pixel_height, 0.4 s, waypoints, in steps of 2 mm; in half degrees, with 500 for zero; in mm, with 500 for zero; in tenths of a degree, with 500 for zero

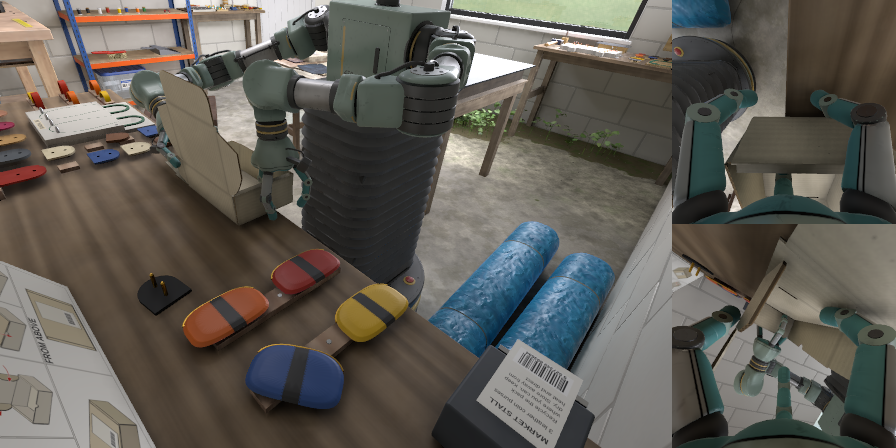R -302 384 776, 67 43 -61, 67 2 75, 101, tips 0 -61 146, 48 24 146, -53 31 147. L -94 419 636, 8 99 -7, -26 -5 -97, 57, tips 0 42 147, 37 -21 147, -21 -13 142. Base. Camera 1242, 4 59 81, 100 -6 0

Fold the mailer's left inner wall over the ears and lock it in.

R200161420500500501530t500501500i549515483m500500500 L276199414501500501516t500506500i505496500m486493503 B500500500
